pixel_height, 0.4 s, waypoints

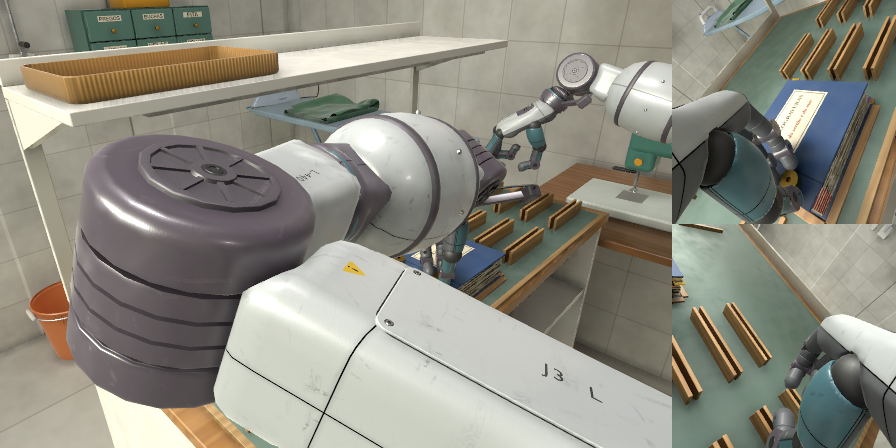R 414 393 1108, 0 100 0, -97 0 25, 14, tips 24 34 133, 26 82 135, 9 54 93. L 166 432 712, 0 100 1, 12 1 -99, 15, tips 25 -38 153, 35 -78 155, 8 -68 152. Base. Camera 519, -1 43 90, 100 2 0

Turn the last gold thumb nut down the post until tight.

R510169125500500500501t500500500i500500500m500500500 L438270087500499500525t497509500i499492500m501479502 B500500500
